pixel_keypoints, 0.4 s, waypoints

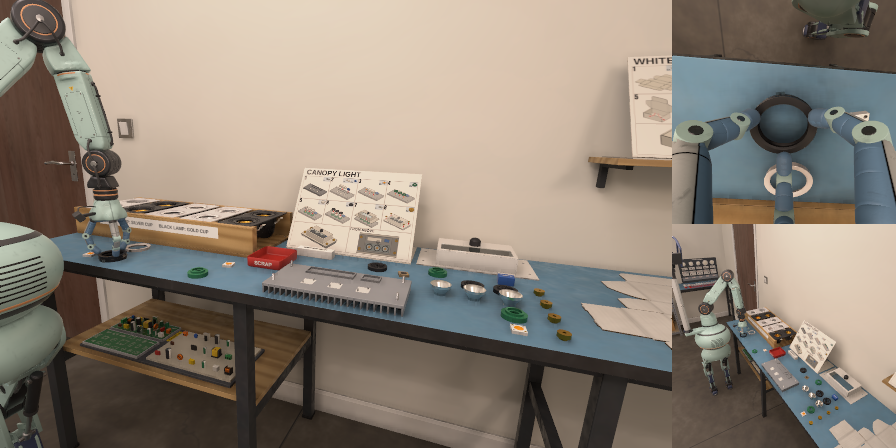R -661 74 1033, -3 97 22, -72 -18 67, 56, tips 0 -36 146, 31 18 146, -31 18 146. Base. Camera 1150, 3 -97 -22

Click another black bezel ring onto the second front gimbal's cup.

R271462494279525499273520490t500509498i489493497m511493497
